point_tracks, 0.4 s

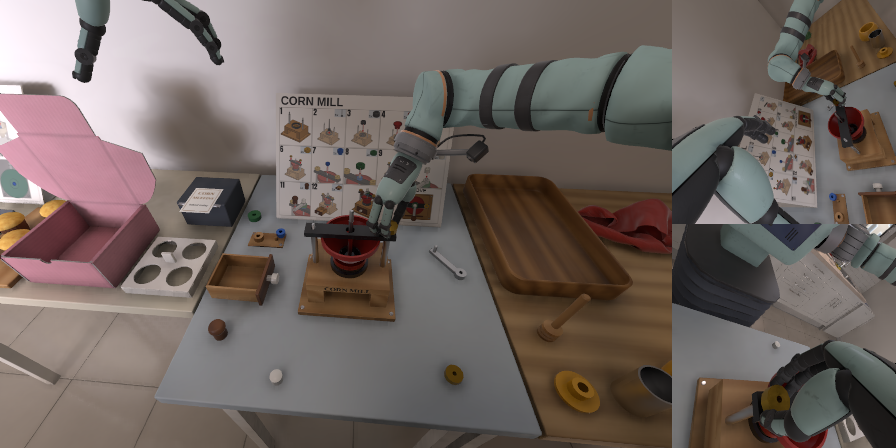R 89 3 473, 0 73 68, -72 48 -51, 20, tips 12 22 104, 20 55 105, 4 55 105. L -193 -165 307, 0 73 69, -87 34 -36, 81, tips 13 25 95, 18 -104 95, 3 -104 96. Base. Camera 500, 0 -73 -69
0: (399.6, 161.6, 0.391)
1: (396.0, 219.3, 0.483)
2: (381.1, 231.0, 0.463)
3: (0.012, 0.022, 0.104)
4: (0.020, 0.055, 0.105)
5: (0.004, 0.055, 0.105)
10: (90.1, -96.3, 0.224)
11: (101.6, 77.6, 0.289)
12: (204.2, 63.9, 0.325)
13: (0.013, 0.025, 0.095)
14: (0.018, -0.104, 0.095)
15: (0.003, -0.104, 0.096)
base: (0.000, 0.000, 0.000)

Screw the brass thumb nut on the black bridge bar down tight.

0: (400.3, 161.6, 0.389)
1: (390.1, 216.2, 0.487)
2: (388.1, 234.4, 0.455)
3: (0.011, 0.020, 0.104)
4: (0.020, 0.057, 0.105)
5: (0.004, 0.058, 0.105)
10: (88.9, -97.3, 0.223)
11: (100.9, 77.4, 0.288)
12: (203.8, 63.7, 0.324)
13: (0.012, 0.025, 0.095)
